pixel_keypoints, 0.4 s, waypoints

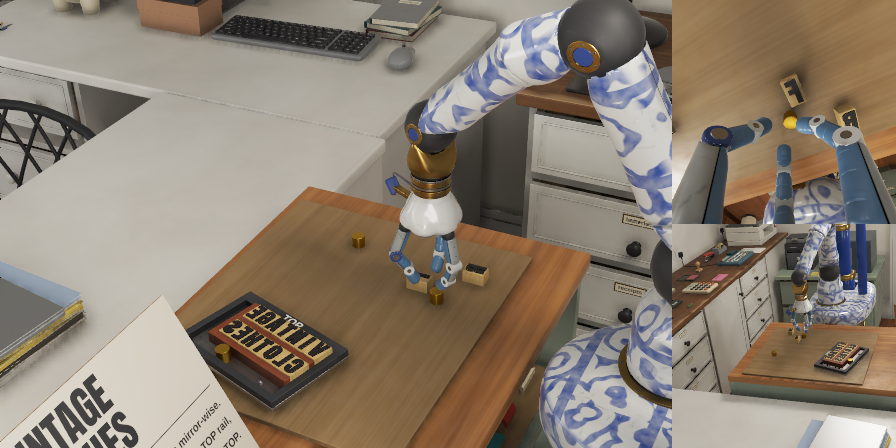R 144 75 1579, 5 84 54, 99 -10 6, 33, tips 0 -24 147, 21 12 147, -21 12 147. Base. Camera 988, -5 -84 -54

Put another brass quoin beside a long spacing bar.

R593495513575595513612590513t500501500i500500500m500500500 B500500500
